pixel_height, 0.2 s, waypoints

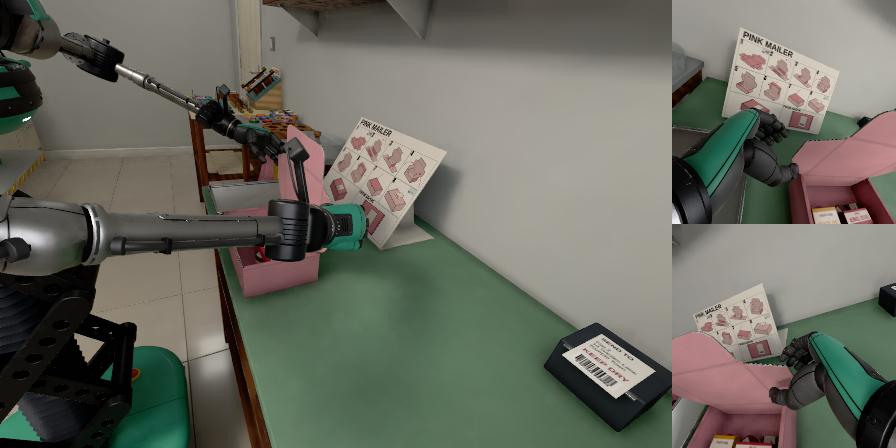R 19 273 514, -21 50 84, 97 -1 24, 43, tips 15 18 125, 21 76 125, 4 76 125, -12 77 122, -27 78 109. L -151 275 843, 53 51 -67, -78 0 -62, 44, tips 15 -18 124, 21 -76 125, 4 -76 125, -12 -77 122, -27 -79 109. Base. Camera 457, 5 49 87, 100 -9 0

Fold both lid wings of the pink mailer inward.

R331217184500500500499t500500500i500500500r500499500l500499500 L277159184498499498501t500501500m500500500r500501500l500500500 B500500500
